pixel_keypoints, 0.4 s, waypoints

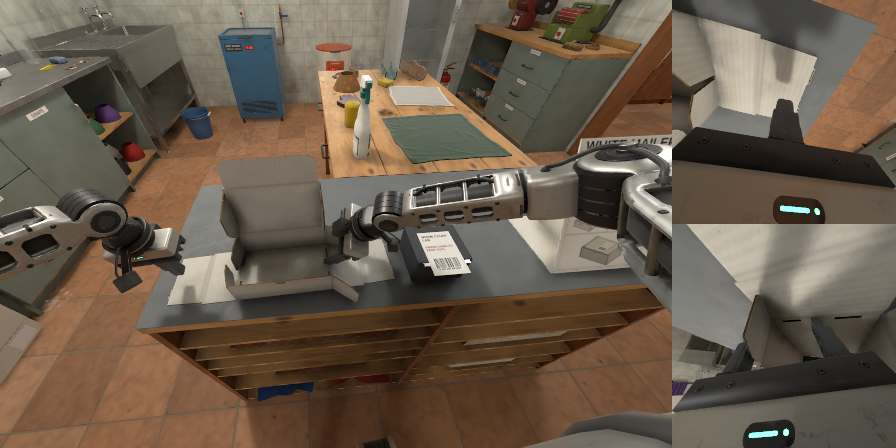R -13 52 612, -54 36 76, -7 88 -46, 73. L -345 98 539, 6 55 83, -99 14 -2, 0. Base. Head -10 46. Camera 504, 0 -70 -72

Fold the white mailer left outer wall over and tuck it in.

R521517524495512524492568522 L289535519319574512331573516 B500500500
